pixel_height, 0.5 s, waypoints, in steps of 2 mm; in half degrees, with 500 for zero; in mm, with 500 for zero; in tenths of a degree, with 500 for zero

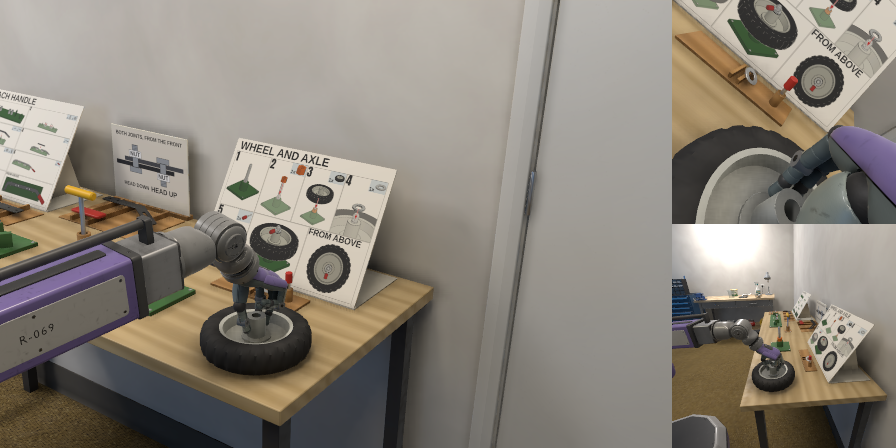R -118 616 1158, 0 100 0, 53 0 85, 26, tips 16 24 121, 24 64 122, 6 67 123, -8 30 72, -17 31 63. Base. Camera 1473, 1 34 94, 100 -4 0

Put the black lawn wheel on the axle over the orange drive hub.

R254304443500500500485t501519494i499491498m500489496r500498493l500500494
